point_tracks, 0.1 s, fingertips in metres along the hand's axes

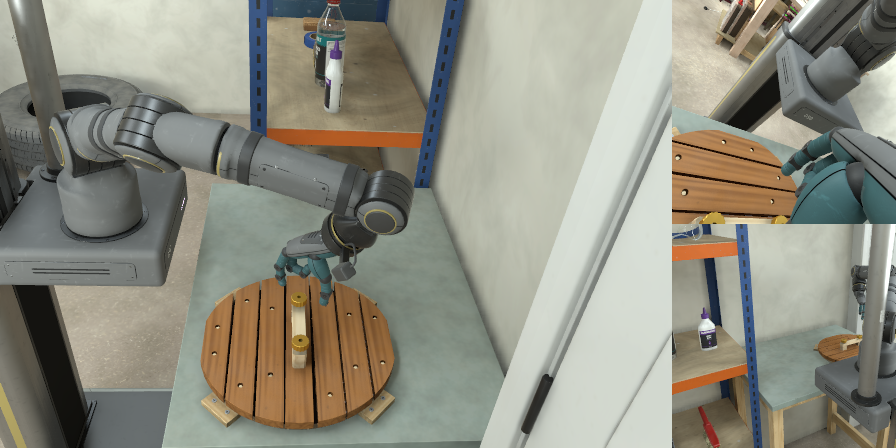R -49 96 851, -7 81 58, -86 -35 38, 41, tips 13 2 104, 13 75 105, 6 36 62. Base. Camera 759, 7 -81 -58
0: (304.9, 221.7, 0.782)
1: (318.9, 296.2, 0.840)
2: (284.6, 280.1, 0.863)
3 thumb: (0.013, 0.002, 0.104)
4 index: (0.013, 0.075, 0.105)
5 middle: (0.006, 0.036, 0.062)
base: (0.000, 0.000, 0.000)

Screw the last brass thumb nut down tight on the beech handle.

0: (304.7, 218.0, 0.778)
1: (319.8, 292.2, 0.837)
2: (283.6, 277.8, 0.857)
3 thumb: (0.012, 0.002, 0.104)
5 middle: (0.006, 0.036, 0.063)
